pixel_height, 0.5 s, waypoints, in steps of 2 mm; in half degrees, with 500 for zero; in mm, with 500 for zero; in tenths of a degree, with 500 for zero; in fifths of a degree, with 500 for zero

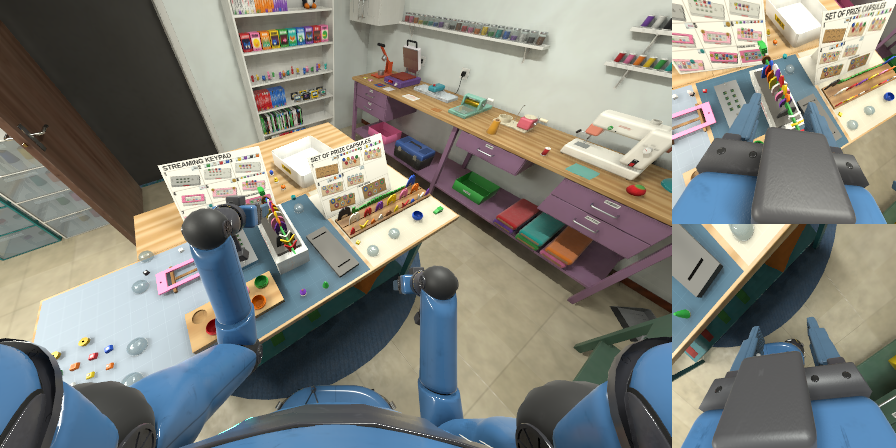R 227 663 324, 0 91 41, 100 0 1, 63. L -233 440 443, 0 58 81, 100 0 0, 63. Base. Head 0 49. Camera 1630, 0 75 66, 100 0 0

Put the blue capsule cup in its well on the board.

R406284483 L251208595 B581368478 E499500
